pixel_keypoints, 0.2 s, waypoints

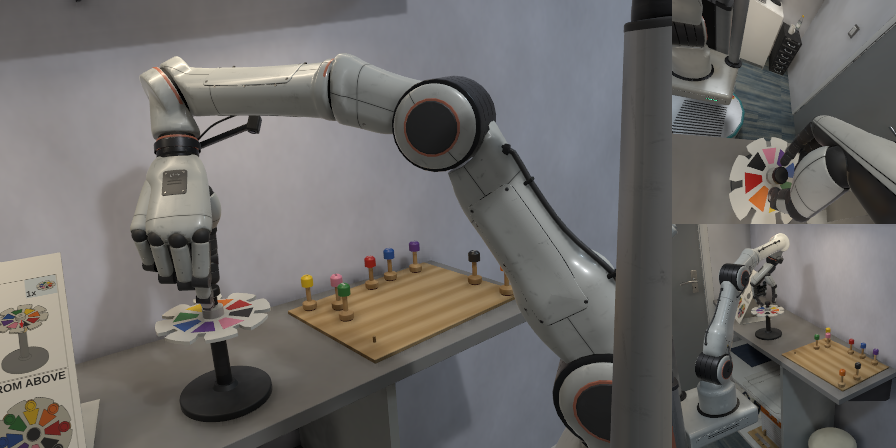R -190 92 827, 8 87 49, 6 49 -87, 24, tips 21 35 177, 22 99 178, 9 61 105, -14 58 94, -30 56 85. Base. Camera 469, -10 -96 -26

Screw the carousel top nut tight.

R356488500375581498371604502t501504500i500497500m500500500r500500500l500500500 B500500500
